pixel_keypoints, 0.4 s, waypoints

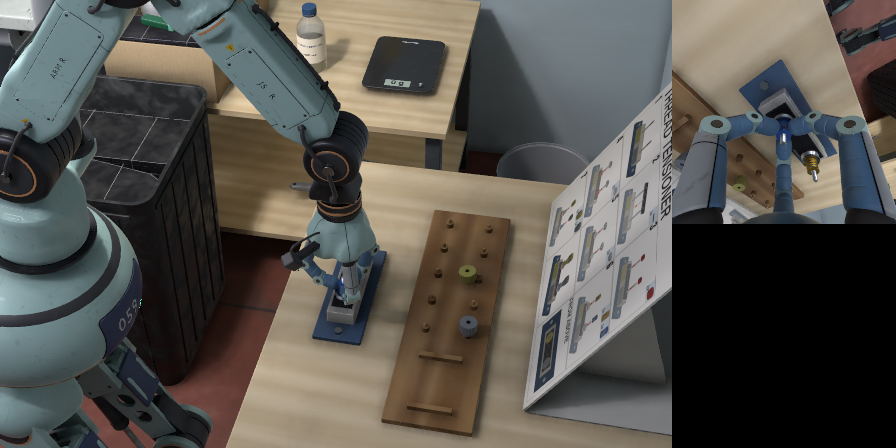R 11 91 1586, 4 74 67, -24 -64 73, 12, tips 0 -14 132, 12 7 132, -12 7 132. Base. Camera 1182, -4 -74 -67

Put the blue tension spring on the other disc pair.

R504501500510608499504581501t500498500i502501500m498501500 B500500500
